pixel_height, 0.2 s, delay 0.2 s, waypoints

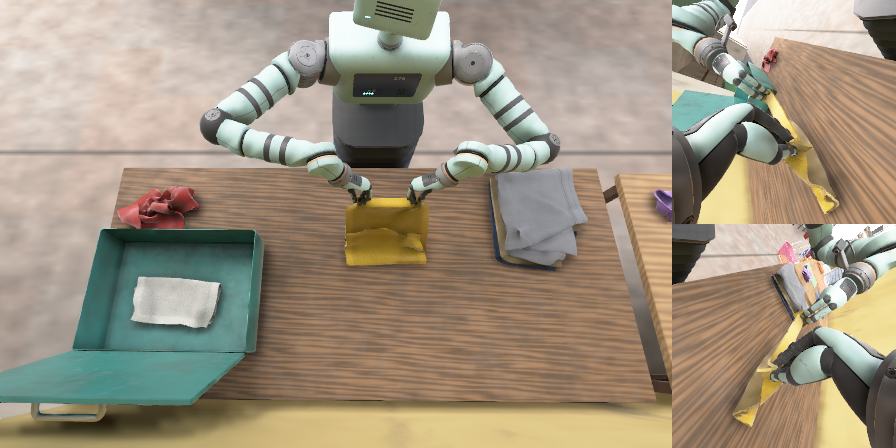R 53 945 405, -1 97 -24, 100 1 -1, 1, tips 12 32 106, 18 46 106, 3 45 107. L 220 945 404, 0 97 -23, 100 0 1, 0, tips 12 -33 104, 18 -44 105, 4 -44 106. Base. Camera 1135, -1 94 33, 100 1 0

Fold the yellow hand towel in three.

R358193229497501499499t506538478i498476486m502483491 L420193230496500500500t505467481i498520488m500515492 B500501500
